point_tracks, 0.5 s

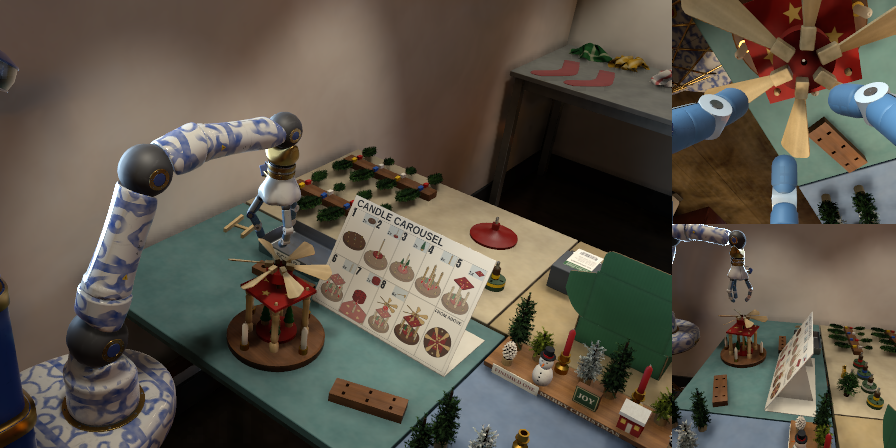R -133 22 1671, -11 86 50, 99 12 0, 54, tips 0 -33 147, 33 20 147, -28 17 146. Base. Camera 1937, 9 -86 -51
0: (279.1, 185.2, 1.611)
1: (258.9, 230.8, 1.671)
2: (291.9, 235.0, 1.671)
3: (0.000, -0.033, 0.147)
4: (0.033, 0.020, 0.147)
5: (-0.028, 0.017, 0.146)
base: (0.000, 0.000, 0.000)

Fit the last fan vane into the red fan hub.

0: (279.7, 178.2, 1.603)
1: (260.0, 224.4, 1.662)
2: (291.5, 228.5, 1.662)
4: (0.029, 0.017, 0.147)
5: (-0.029, 0.017, 0.146)
